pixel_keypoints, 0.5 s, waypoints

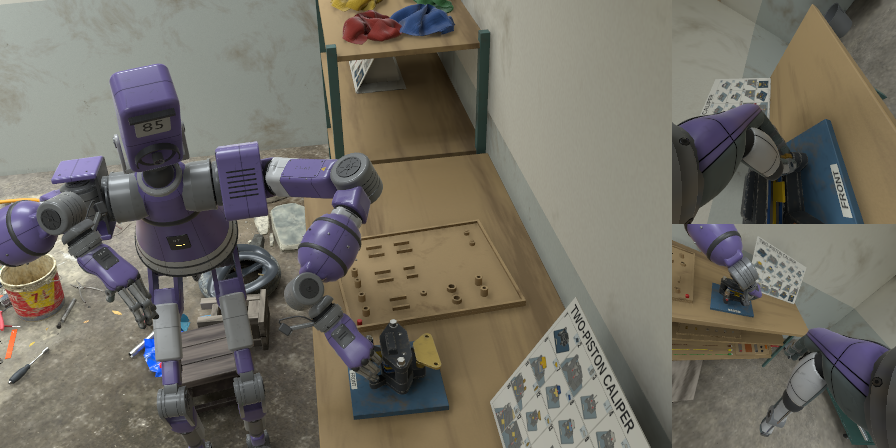R -400 160 1486, 8 83 55, 83 25 -50, 96, tips 15 -12 123, 21 106 124, 4 106 125, -13 107 122. L 74 305 1558, 53 59 61, -44 -43 79, 3, tips 18 -33 124, 16 -57 126, 7 -45 63, -11 -43 56. Base. Camera 2014, -7 -83 -55

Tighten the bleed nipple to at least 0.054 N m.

R282547500 L516692484529718499542724501t497506500i499494500m500501509r500502509 B500500500
